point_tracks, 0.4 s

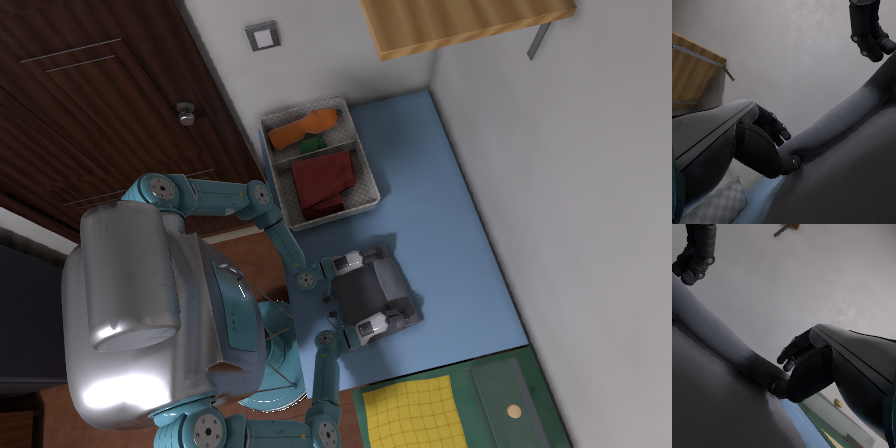R 183 270 1176, 81 -4 58, 49 -49 -72, 27, tips 14 26 124, 21 70 124, 4 67 125. L 122 110 1246, 81 -5 59, -49 49 72, 28, tips 15 -27 124, 21 -69 124, 4 -69 125. Base. Camera 2044, -7 -37 -93
0: (366.3, 323.4, 1.106)
1: (393.0, 318.2, 1.193)
2: (402.8, 313.0, 1.159)
3: (0.014, 0.026, 0.124)
4: (0.021, 0.070, 0.124)
5: (0.004, 0.067, 0.125)
10: (343.8, 262.8, 1.175)
11: (370.4, 262.0, 1.263)
12: (379.0, 255.4, 1.229)
13: (0.015, -0.027, 0.124)
14: (0.021, -0.069, 0.124)
15: (0.004, -0.069, 0.125)
base: (0.000, 0.000, 0.000)

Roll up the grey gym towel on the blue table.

0: (362.5, 324.9, 1.104)
1: (389.7, 319.5, 1.190)
2: (398.9, 314.5, 1.158)
3: (0.015, 0.027, 0.124)
4: (0.021, 0.067, 0.125)
5: (0.004, 0.066, 0.125)
10: (340.1, 263.8, 1.173)
11: (368.6, 261.7, 1.254)
12: (373.9, 257.7, 1.233)
13: (0.016, -0.043, 0.121)
14: (0.021, -0.063, 0.124)
15: (0.004, -0.065, 0.124)
